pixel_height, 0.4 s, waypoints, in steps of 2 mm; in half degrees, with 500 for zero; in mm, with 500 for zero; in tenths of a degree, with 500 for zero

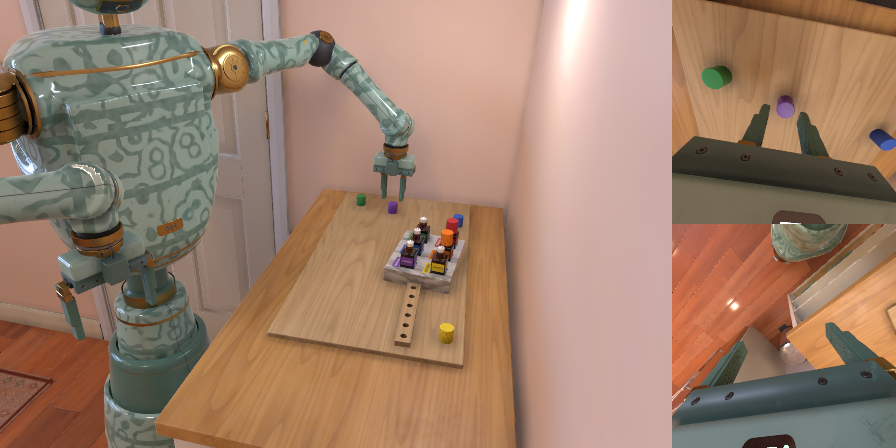R -345 498 668, 0 100 0, 66 0 75, 110. L 166 600 1366, 0 100 1, 95 1 -32, 39. Base. Camera 1526, 0 45 89, 100 0 0

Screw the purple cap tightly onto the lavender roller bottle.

R115312514 L392203449500501500500 B500500500
